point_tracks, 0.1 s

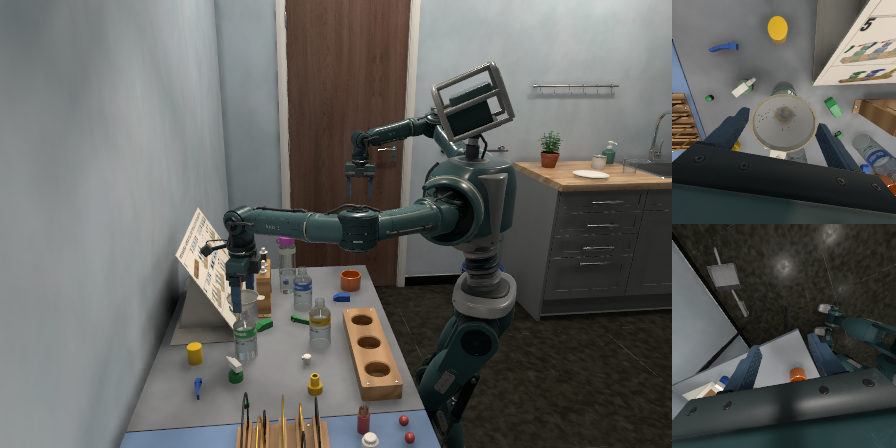R 89 -111 1834, -1 94 33, 99 5 -10, 65. L -233 187 1223, -2 94 33, 13 -33 94, 93. Base. Camera 753, 1 -94 -33
0: (359.4, 162.5, 1.794)
1: (347.3, 193.2, 1.838)
2: (369.8, 194.1, 1.829)
10: (240.6, 253.3, 1.183)
11: (249.4, 287.2, 1.276)
12: (235.6, 308.1, 1.170)
base: (0.000, 0.000, 0.000)

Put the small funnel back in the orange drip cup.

10: (240.7, 253.7, 1.184)
11: (249.4, 287.5, 1.276)
12: (235.6, 308.4, 1.171)
